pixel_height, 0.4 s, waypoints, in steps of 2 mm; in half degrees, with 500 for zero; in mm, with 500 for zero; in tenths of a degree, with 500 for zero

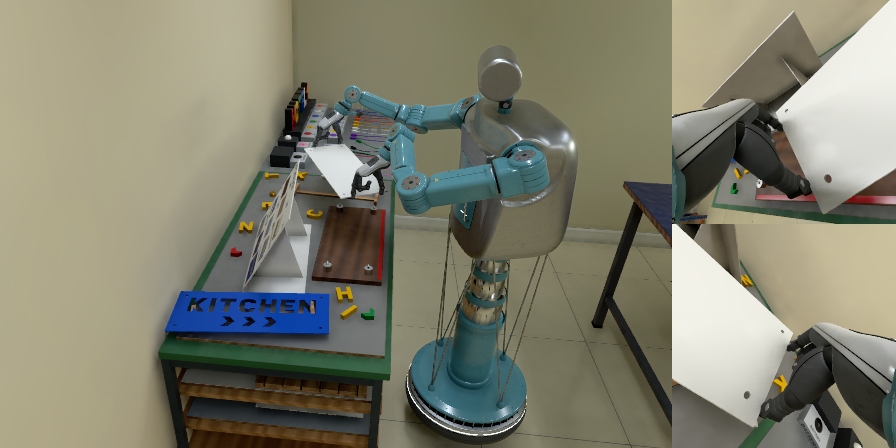R -16 799 2005, 0 100 1, -95 0 -30, 63, tips 12 -4 123, 16 104 124, 6 44 74. L 120 802 1582, 1 100 -1, 95 0 33, 60, tips 14 6 123, 15 -95 126, 7 -43 74. Base. Camera 1820, 1 50 86, 100 -2 0

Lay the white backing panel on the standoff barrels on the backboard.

R327144511499499499501t508499501i505505498m500500500 L366191510501502501485t506498500i506507502m500499499 B522622451
